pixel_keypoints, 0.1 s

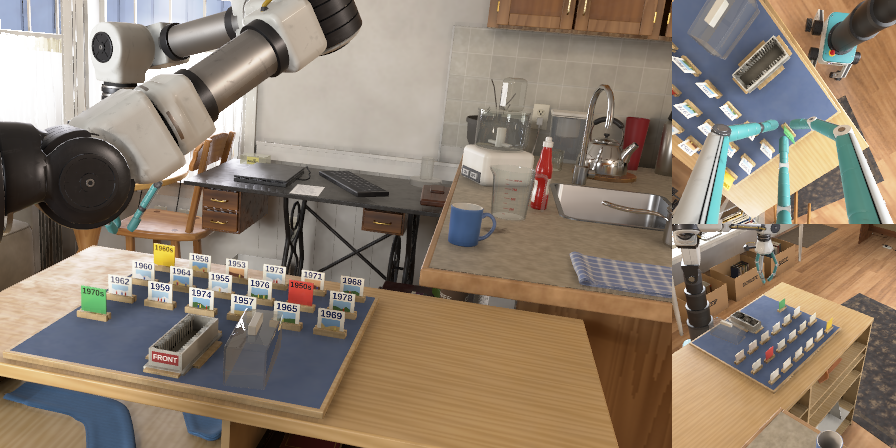R -363 0 1198, -8 96 27, -99 -4 -15, 21, tips 0 -17 200, 15 8 200, -15 8 200. Base. Camera 561, 8 -96 -27

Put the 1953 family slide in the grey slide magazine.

R296391502309497503284495502t500500500i500500500m500500500 B500500500
